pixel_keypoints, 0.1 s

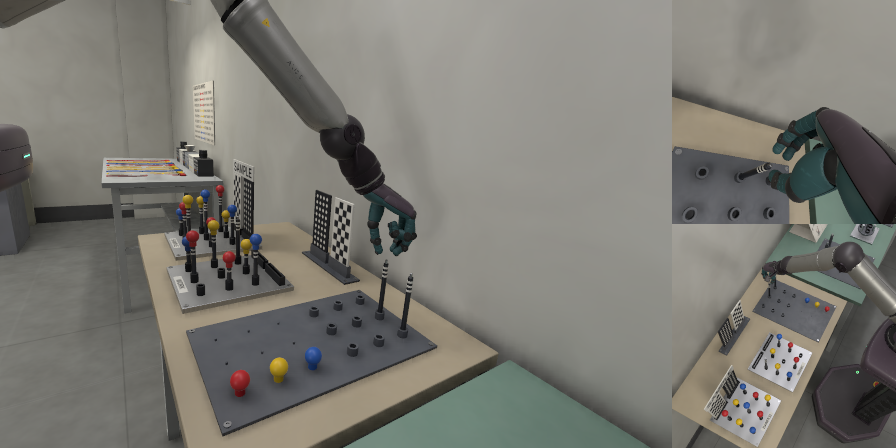R 102 47 677, -8 96 28, 97 1 23, 18, tips 15 30 124, 24 64 126, 7 64 126, -10 40 66, -21 39 59. Base. Camera 1208, 8 -96 -27

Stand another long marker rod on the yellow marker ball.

R555467513538553511558553513t500500500i500499500m500500500r500500500l500500500 B500500500
